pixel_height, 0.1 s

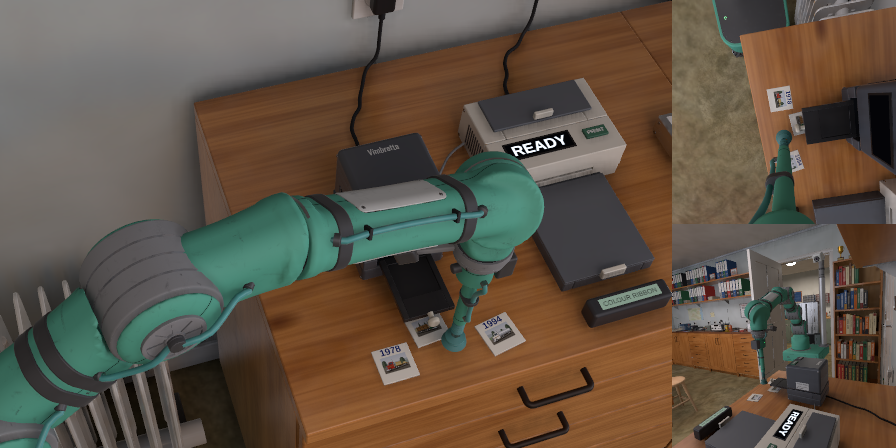R 206 1139 627, 0 100 0, -32 0 95, 40. Camera 1171, 4 82 58, 100 -5 0

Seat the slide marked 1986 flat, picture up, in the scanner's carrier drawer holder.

R449337030500500500500
